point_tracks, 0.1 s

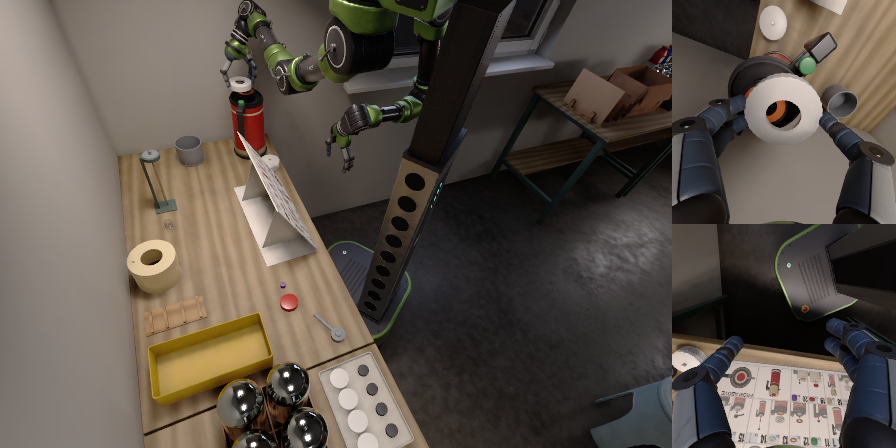R 6 -246 1396, -11 66 74, 64 62 -46, 92, tips 0 -55 146, 12 54 147, -12 54 147. L -369 -549 1376, -11 66 74, -77 41 -49, 76, tips 0 47 145, 12 -47 146, -12 -46 146. Base. Camera 1041, 11 -66 -74
0: (340.1, 133.5, 1.307)
1: (327.5, 152.1, 1.422)
2: (345.8, 167.5, 1.370)
3: (0.000, -0.055, 0.146)
4: (0.012, 0.054, 0.147)
5: (-0.012, 0.054, 0.147)
10: (235.7, 47.6, 1.288)
11: (227.2, 82.5, 1.353)
12: (249.8, 77.0, 1.400)
13: (0.000, 0.047, 0.145)
14: (0.012, -0.047, 0.146)
15: (-0.012, -0.046, 0.146)
base: (0.000, 0.000, 0.000)

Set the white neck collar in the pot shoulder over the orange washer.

0: (340.1, 133.5, 1.307)
1: (327.5, 152.0, 1.422)
2: (345.9, 167.5, 1.370)
4: (0.012, 0.054, 0.146)
10: (241.0, 47.7, 1.315)
11: (234.0, 81.4, 1.385)
12: (252.9, 77.0, 1.424)
13: (0.000, 0.023, 0.142)
14: (0.012, -0.026, 0.144)
15: (-0.012, -0.026, 0.144)
